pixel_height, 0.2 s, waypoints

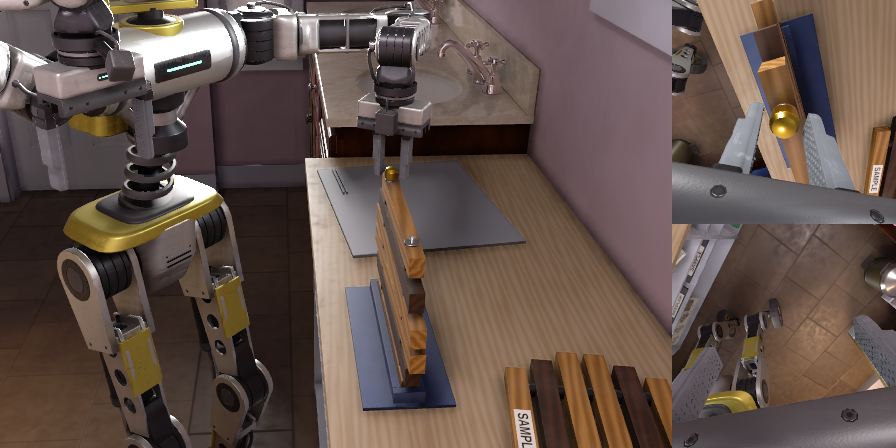R -267 341 820, 0 100 0, -62 0 -78, 110. L 98 504 1189, 0 100 1, 91 0 -42, 34. Base. Camera 778, 0 46 89, 100 -1 0

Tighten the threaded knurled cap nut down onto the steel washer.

R103161437 L391168275500500500500 B500500500
